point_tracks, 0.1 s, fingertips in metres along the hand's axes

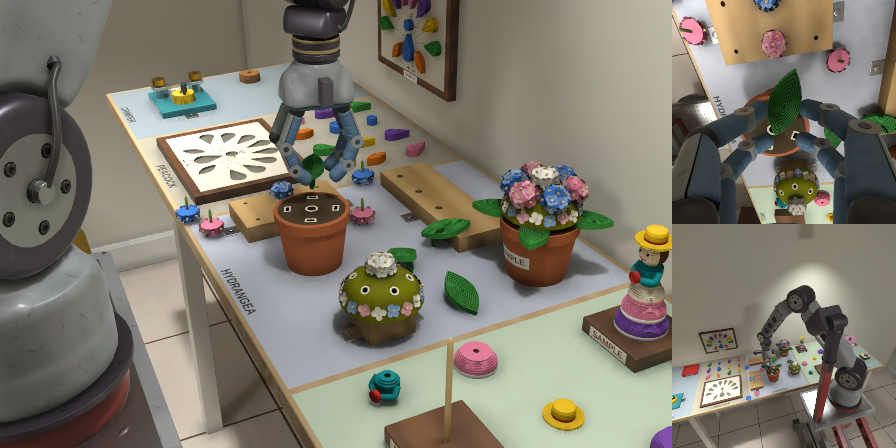R -26 -74 1088, 0 89 46, 96 -13 26, 28, tips 18 -22 146, 18 22 146, -18 20 146, -18 -20 146. Base. Camera 585, -4 -87 -48
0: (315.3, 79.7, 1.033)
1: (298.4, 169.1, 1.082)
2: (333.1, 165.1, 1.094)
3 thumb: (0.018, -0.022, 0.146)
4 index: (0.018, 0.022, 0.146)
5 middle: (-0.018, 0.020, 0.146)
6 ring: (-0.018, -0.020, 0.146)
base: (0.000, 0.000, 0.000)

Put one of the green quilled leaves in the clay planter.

0: (316.1, 82.7, 1.036)
1: (302.7, 170.7, 1.087)
2: (326.8, 168.3, 1.096)
3 thumb: (0.018, -0.019, 0.145)
4 index: (0.018, 0.019, 0.145)
5 middle: (-0.018, 0.020, 0.145)
6 ring: (-0.018, -0.020, 0.145)
